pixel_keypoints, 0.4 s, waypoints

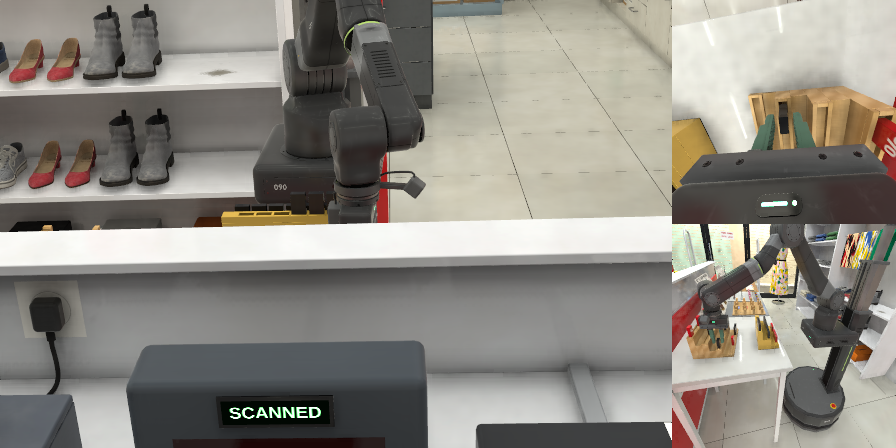R 38 74 1500, 4 92 39, -11 40 -91, 26. Base. Camera 751, -5 -92 -40

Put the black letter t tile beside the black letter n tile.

R520465501525567495523579507 B500500500
